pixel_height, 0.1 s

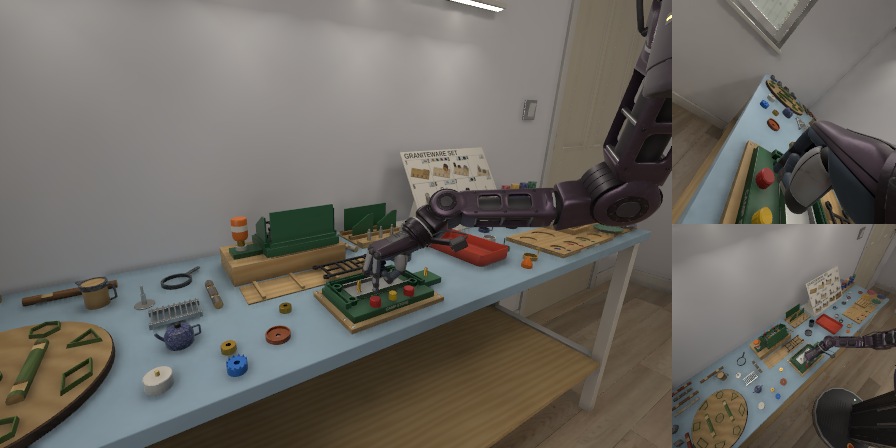R 75 297 557, -28 96 -8, -93 -29 -24, 0, tips 17 37 68, 14 41 105, 5 37 62, -9 33 55, -18 32 50. Base. Camera 355, 0 29 96, 100 1 0

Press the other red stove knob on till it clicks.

R376284065505499482500t500500500i500500500m500500500r500500500l500500500 B500500500
